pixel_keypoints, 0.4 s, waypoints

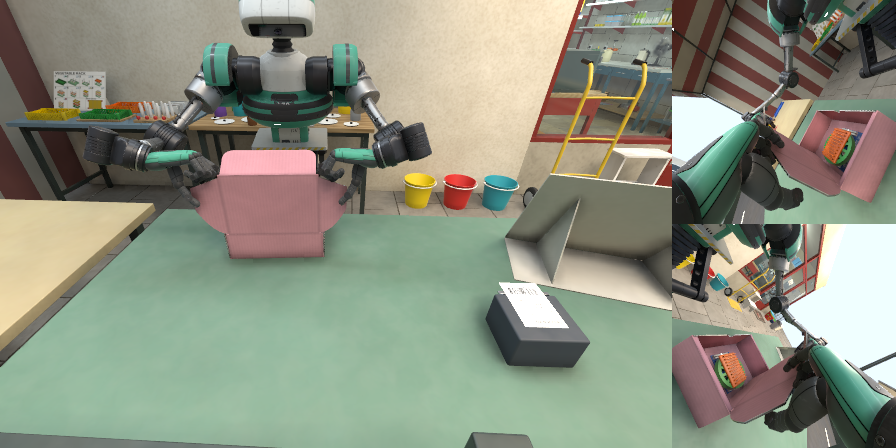R -298 -76 720, 54 77 33, 77 -62 17, 43, tips 15 7 125, 15 87 125, 6 43 73, -9 41 66, -21 39 59. L -16 -81 724, -53 79 31, 80 59 -12, 44, tips 15 -6 124, 15 -87 125, 6 -44 75, -10 -40 66, -21 -39 60. Base. Camera 1297, 1 -85 -53

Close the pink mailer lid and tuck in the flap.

R340387504366462505386441503t500500500i500501500m500500502r500500500l500500500 L518384503502462502478436503t500500500i500500500m500501499r500500499l500499499 B500500500
